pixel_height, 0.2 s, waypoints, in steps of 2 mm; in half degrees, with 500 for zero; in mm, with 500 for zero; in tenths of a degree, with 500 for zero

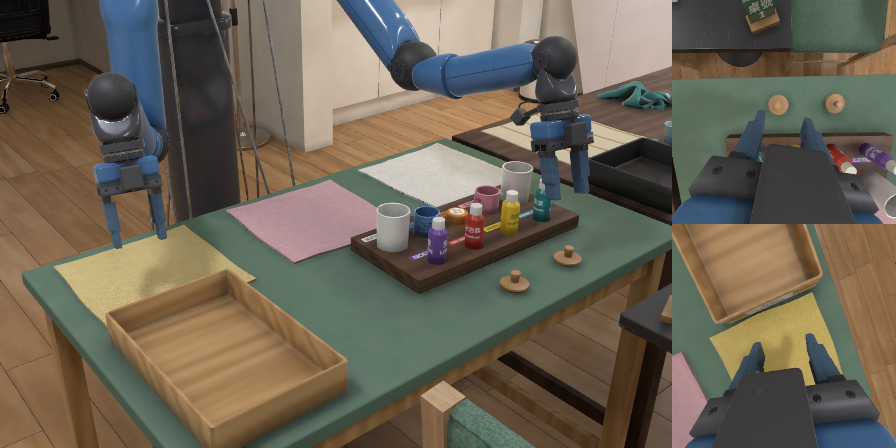R -319 581 1094, 14 94 -31, -90 0 -43, 60. L 395 559 1214, 14 94 -30, -90 0 -44, 52. Base. Camera 1458, 0 46 89, 100 1 0

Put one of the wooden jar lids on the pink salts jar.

R138235439 L574201439500500499500 B500500500
